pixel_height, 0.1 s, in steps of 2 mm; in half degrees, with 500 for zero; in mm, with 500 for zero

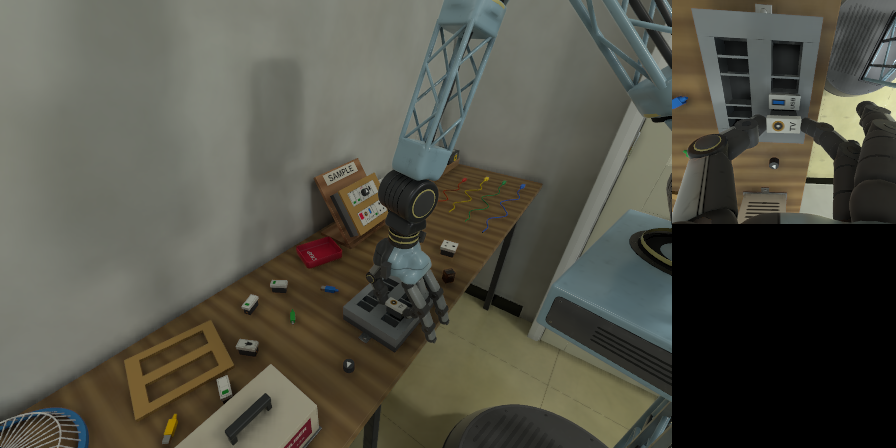R 129 546 532, 1 100 0, 75 0 -66, 42, tips 0 -34 176, 30 102 173, 0 31 178, -30 102 173. Camera 1431, -1 53 85, 100 2 0

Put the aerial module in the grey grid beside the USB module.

R395305438500501500484t500507499i500501500m500489498r500501500
